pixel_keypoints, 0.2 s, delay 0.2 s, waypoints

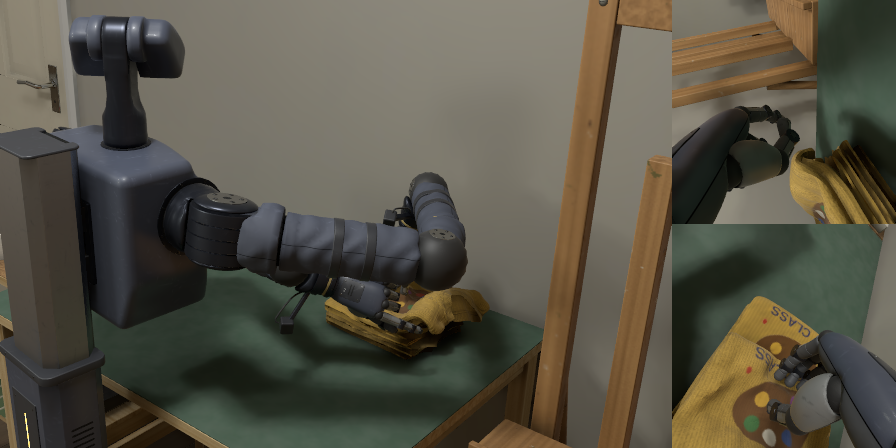R 120 128 1716, 17 96 21, -73 -3 69, 22, tips 15 28 124, 21 65 126, 4 66 125, -12 66 122, -27 68 109. L 107 162 1586, 62 25 74, -70 -24 67, 0, tips 42 -78 92, 29 -110 121, 5 -40 64, -10 -37 59, -22 -38 54. Base. Camera 858, 3 -92 -38

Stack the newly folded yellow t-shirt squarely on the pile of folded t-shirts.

R550502499568589498549586500t500500501i500500500m500500500r500500500l500500500 L517611500t500500499i500500500m500500500r500500500l500500500 B500500500
